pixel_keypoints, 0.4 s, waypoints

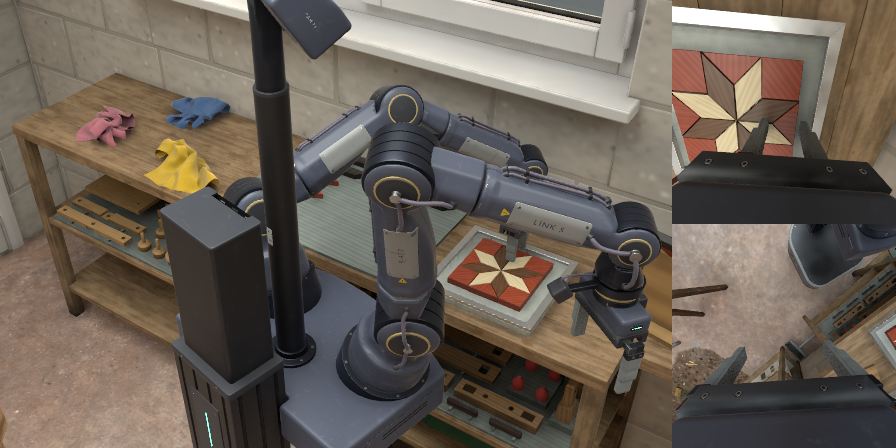R 388 193 1185, 2 80 60, -29 -57 77, 110. L 402 57 1797, 2 80 60, 58 -49 64, 43. Base. Camera 1174, -3 -80 -60

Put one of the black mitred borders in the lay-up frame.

R776603500 L684471499684526498673546500 B500500500
